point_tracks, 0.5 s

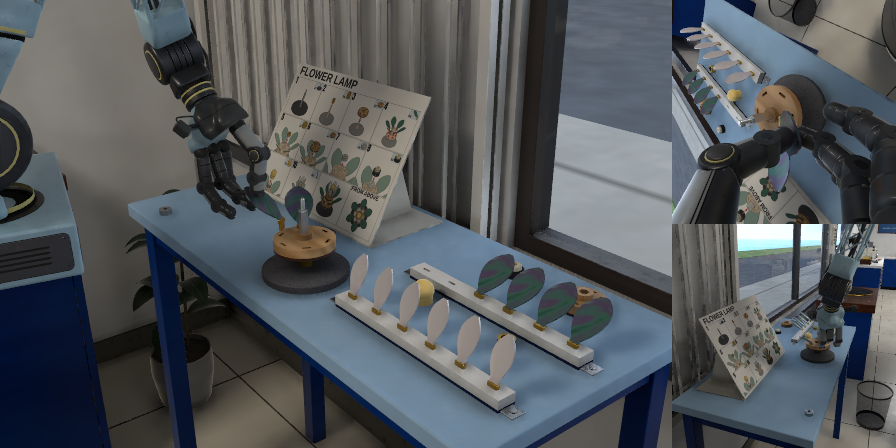R -140 -61 1373, 52 85 -7, -68 47 57, 0, tips 0 -1 170, 30 50 178, 0 20 177, -30 50 178. Base. Camera 640, -3 -92 -40
0: (219.0, 129.9, 1.381)
1: (258.1, 185.1, 1.367)
2: (251.0, 190.8, 1.378)
3: (0.000, -0.001, 0.170)
4: (0.030, 0.050, 0.178)
5: (0.000, 0.020, 0.177)
6: (-0.030, 0.050, 0.178)
base: (0.000, 0.000, 0.000)

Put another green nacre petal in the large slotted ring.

0: (217.0, 132.1, 1.383)
1: (255.6, 187.7, 1.370)
2: (248.5, 193.2, 1.381)
3: (0.000, 0.002, 0.169)
5: (0.000, 0.013, 0.175)
